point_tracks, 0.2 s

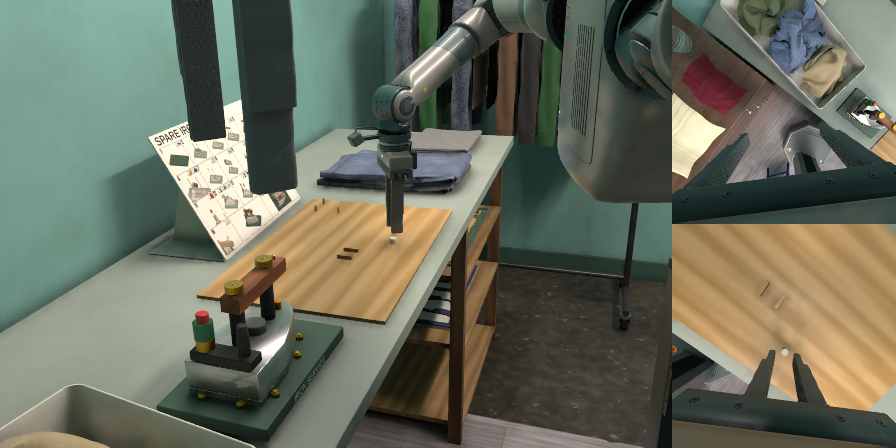R 126 0 1435, 3 94 35, -14 -34 93, 32. L -62 -50 409, 4 93 35, -41 -31 86, 128. Base. Camera 565, -4 -93 -35
0: (393.3, 169.1, 1.393)
1: (396.4, 227.1, 1.411)
2: (390.9, 218.9, 1.459)
10: (212.4, -72.9, 0.366)
11: (204.1, 119.9, 0.472)
12: (274.2, 169.6, 0.346)
base: (0.000, 0.000, 0.000)

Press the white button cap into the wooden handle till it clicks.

0: (393.0, 168.9, 1.392)
1: (396.1, 227.0, 1.410)
2: (390.7, 218.7, 1.459)
10: (212.6, -73.1, 0.366)
11: (204.3, 119.6, 0.472)
12: (274.5, 169.4, 0.346)
